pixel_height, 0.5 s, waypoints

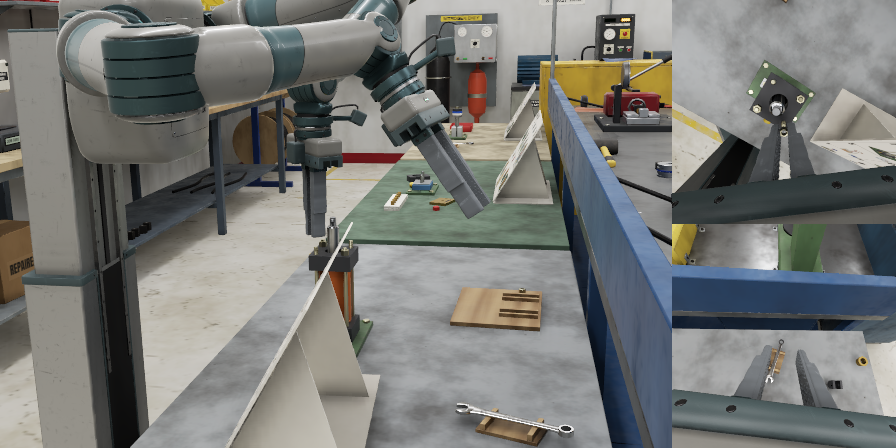R 181 229 1063, 54 82 -21, -36 0 -93, 38. L -45 341 1399, -1 100 0, 47 0 -89, 12. Base. Camera 561, -1 23 97, 100 3 0

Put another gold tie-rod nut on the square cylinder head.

R473202333 L315232213500500500488 B500500500
